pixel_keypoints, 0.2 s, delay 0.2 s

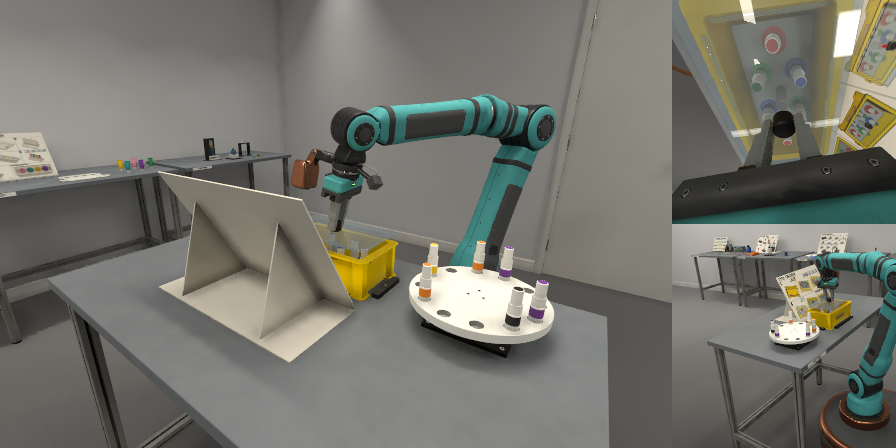R 0 -3 821, -18 90 40, -50 27 -82, 27. Camera 386, 0 -95 -31

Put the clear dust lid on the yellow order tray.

R508439508501507494497510521
